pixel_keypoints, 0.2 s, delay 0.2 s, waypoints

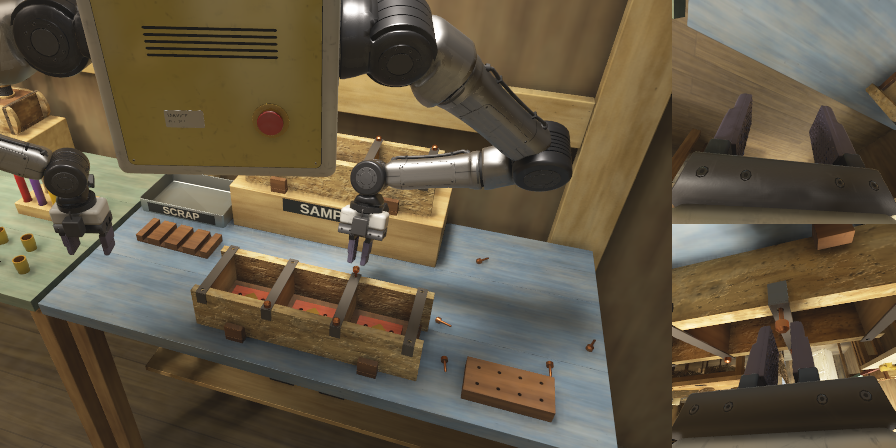R 48 70 1126, -14 97 22, 95 19 -23, 16. L -503 43 1086, -2 80 60, 100 2 2, 61. Base. Camera 888, 2 -80 -60

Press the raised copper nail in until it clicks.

R524479455516548493526550496 L240458499276529500236529499 B500500500
